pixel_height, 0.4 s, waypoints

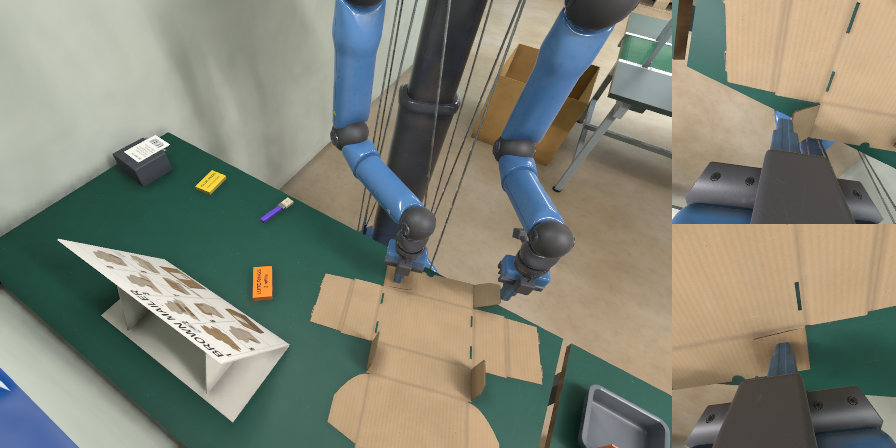R 210 822 494, 0 100 0, -97 0 26, 0. L 461 777 426, 1 100 0, -97 1 26, 0. Base. Camera 841, 4 78 63, 100 -5 0

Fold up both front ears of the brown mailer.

R397277012500500499501 L484288062501501501501 B500500500
